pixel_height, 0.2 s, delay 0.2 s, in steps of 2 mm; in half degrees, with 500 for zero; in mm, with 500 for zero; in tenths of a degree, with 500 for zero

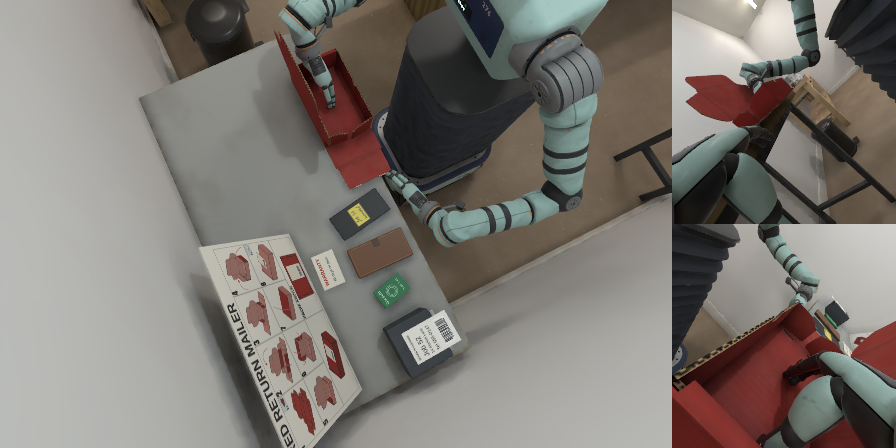R -31 959 542, 1 100 -3, 44 -3 -90, 81, tips 12 -8 104, 18 85 105, 4 86 105. L 180 1033 283, -32 89 33, 62 46 -64, 81, tips 13 31 90, 18 -109 91, 3 -110 91. Base. Camera 1772, 0 98 18, 100 0 0

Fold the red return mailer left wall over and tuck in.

R323092401503500500497t502504501i500500500m500501502 L399181396500501500500t500488510i500519514m500519514 B500500500
